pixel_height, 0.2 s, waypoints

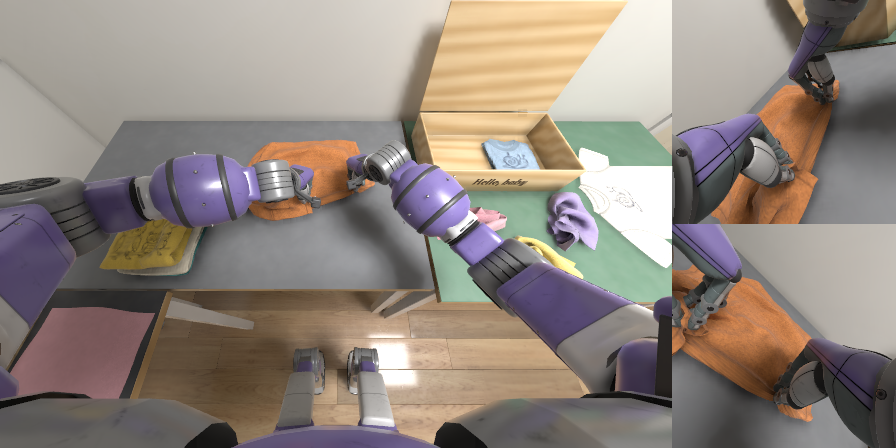R 57 544 420, 0 100 0, -36 0 93, 0, tips 16 39 125, 22 52 126, 5 50 125, -13 47 121. L -88 521 362, -8 100 2, -25 0 -97, 0, tips 15 -38 125, 21 -51 126, 6 -48 126, -12 -47 122. Base. Head 0 62. Camera 571, 0 88 47, 100 0 0

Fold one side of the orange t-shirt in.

R355182042500502500500t504536481i496478489m500491495r500500500 L300191076498499493501t504464482i498522489m499511494r500500499 B500500500
